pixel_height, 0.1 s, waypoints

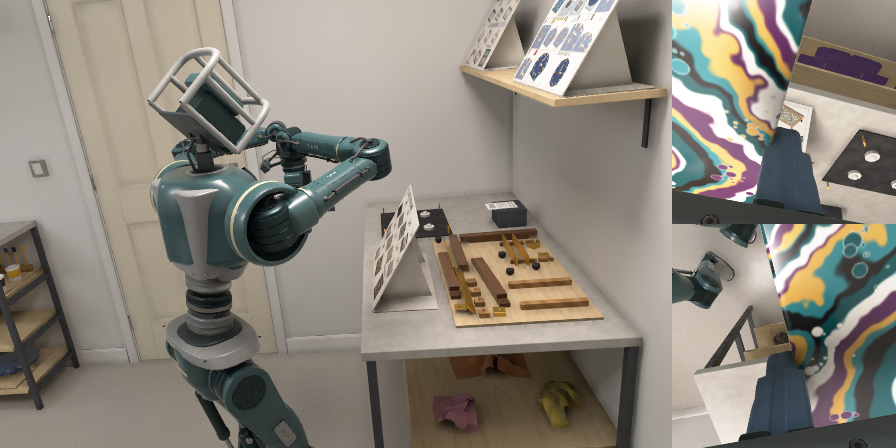R -155 454 1456, 0 100 0, 3 0 100, 0. L -150 455 1713, 35 94 0, 2 -1 100, 0. Base. Camera 770, -3 33 94, 99 11 0

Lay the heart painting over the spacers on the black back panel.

R298209316500501500501 L305186316500499501500 B503505500
